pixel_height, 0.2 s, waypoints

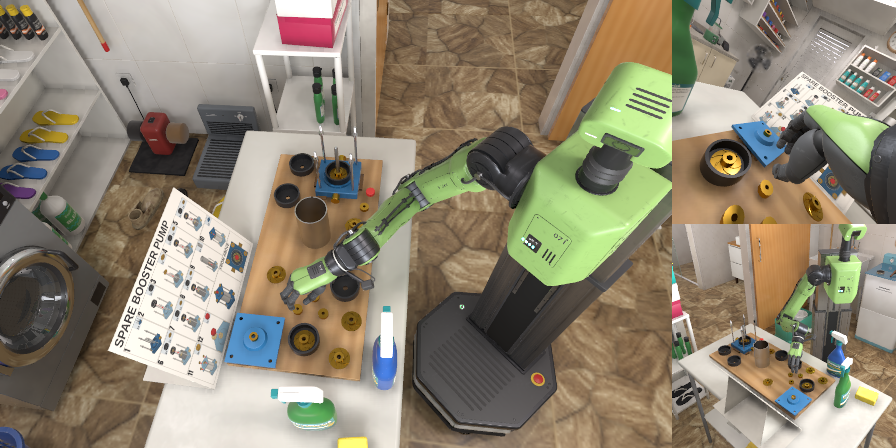R -160 1057 452, -37 92 -14, -86 -40 -31, 24, tips 15 28 124, 24 68 126, 6 67 125, -10 40 66. Base. Camera 1169, -6 84 54, 100 7 0

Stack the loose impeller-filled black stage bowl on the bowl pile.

R309314093492488503499t500501500i500497500m500498500r500500499 B500500500
